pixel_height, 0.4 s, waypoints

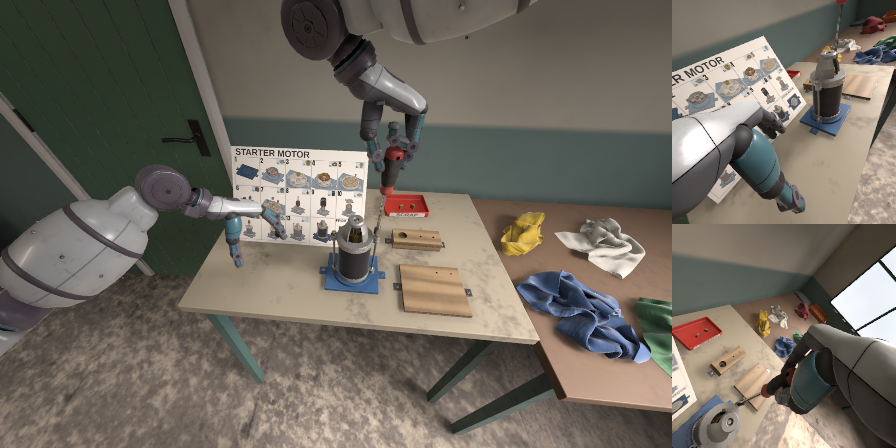R 105 238 429, 6 99 -13, 99 -4 15, 12, tips 19 37 153, 23 81 154, 9 56 79. L -197 485 433, 23 95 -21, -66 -1 -76, 111, tips 21 8 153, 34 -123 155, 9 -124 154. Base. Camera 610, 0 68 73, 100 0 0

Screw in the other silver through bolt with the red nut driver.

R387163366499578499489t507542482i508459481m500500500 L260244126500500500501t500499500i500500500m500500500 B500500500
